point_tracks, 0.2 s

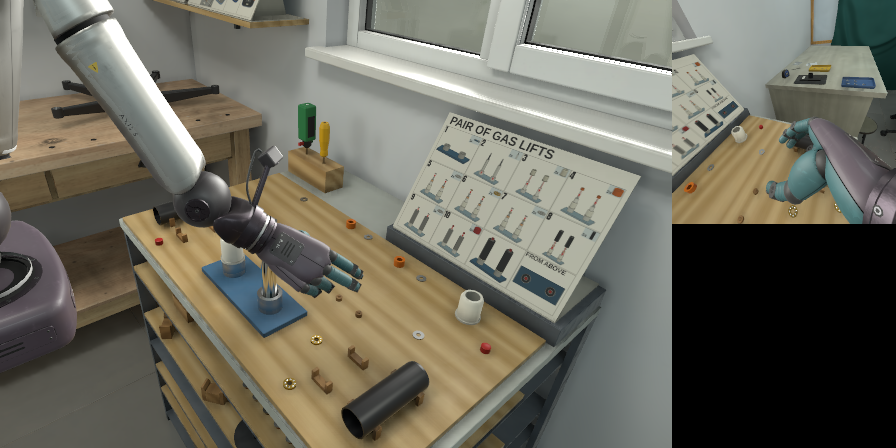R 0 71 728, 44 36 82, 74 38 -56, 60, tips 15 9 124, 24 84 126, 7 84 125, -10 40 66, -21 39 59. Base. Camera 629, 5 -85 -52
0: (297.1, 243.4, 0.630)
1: (317.4, 257.1, 0.751)
2: (354.2, 278.9, 0.706)
3: (0.015, 0.009, 0.124)
4: (0.024, 0.084, 0.126)
5: (0.007, 0.084, 0.125)
6: (-0.010, 0.040, 0.066)
7: (-0.021, 0.039, 0.059)
base: (0.000, 0.000, 0.000)

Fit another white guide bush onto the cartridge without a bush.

0: (350.2, 260.4, 0.645)
1: (360.8, 270.0, 0.767)
2: (400.1, 292.1, 0.723)
7: (-0.021, 0.040, 0.059)
